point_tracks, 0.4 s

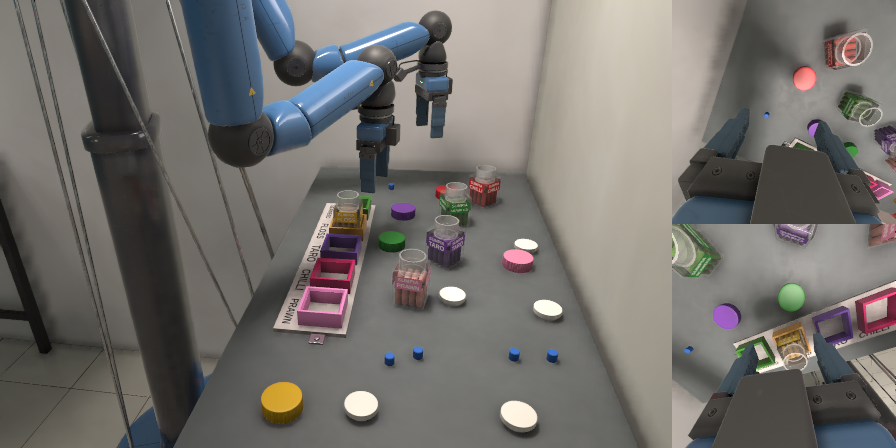R 80 -93 1071, 2 89 46, -36 43 -83, 80. L 225 -236 1267, 2 89 45, 18 44 -88, 94. Base. Camera 541, -2 -89 -45
0: (374.8, 119.9, 1.016)
1: (381.0, 168.8, 1.112)
2: (366.4, 186.5, 1.029)
10: (431.1, 74.9, 1.213)
11: (436.5, 132.3, 1.217)
12: (420.5, 119.2, 1.317)
base: (0.000, 0.000, 0.000)

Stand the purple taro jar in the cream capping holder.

0: (418.6, 125.2, 0.979)
1: (426.7, 176.3, 1.070)
2: (404.0, 193.3, 0.997)
10: (431.2, 75.0, 1.213)
11: (436.6, 132.4, 1.217)
12: (420.6, 119.3, 1.317)
